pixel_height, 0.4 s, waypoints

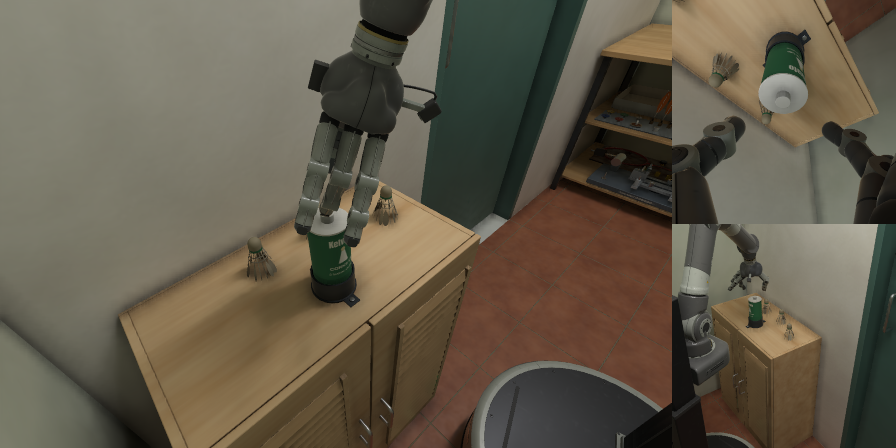R -23 275 425, -35 94 1, -3 0 -100, 84, tips 0 -55 176, 30 120 161, 0 53 179, -30 117 163. Camera 515, -4 65 76, 100 6 0

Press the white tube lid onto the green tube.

R348145296500500500568t500465501i500504497m500537499r500507495
